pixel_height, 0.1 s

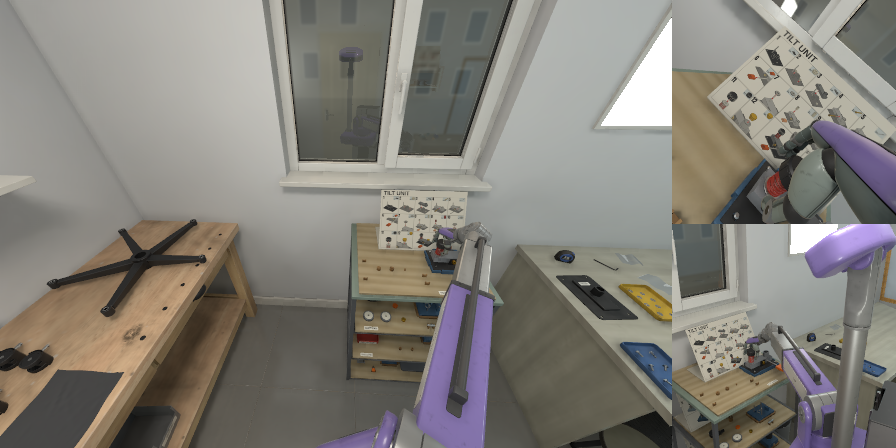R 458 668 744, -2 99 15, -13 -15 98, 59, tips 15 11 122, 23 84 123, 8 85 123, -8 32 78, -18 32 70. Base. Camera 798, 0 59 81, 100 0 0

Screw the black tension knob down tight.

R442242132487501498502t500500500i500500500m499504500r500500499l500500501 B500500500
